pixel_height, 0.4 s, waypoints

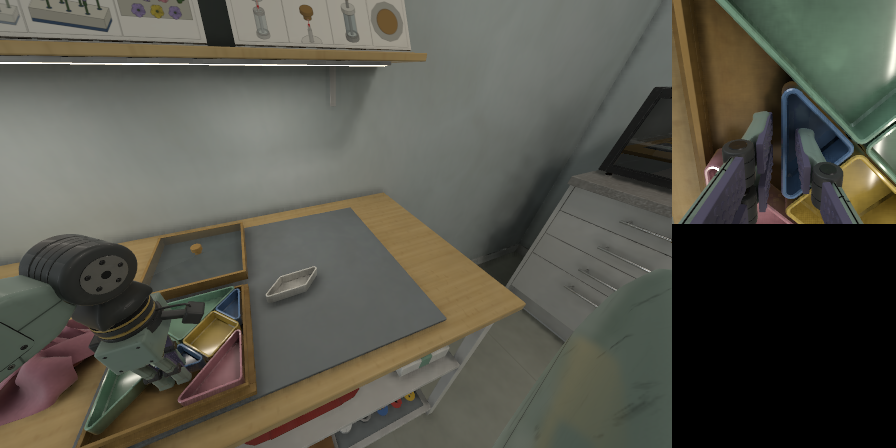R -280 427 179, 0 100 0, -36 0 93, 17. Base. Camera 472, 0 56 83, 100 0 0

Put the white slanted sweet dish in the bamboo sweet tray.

R179351077500500500500 B500500500
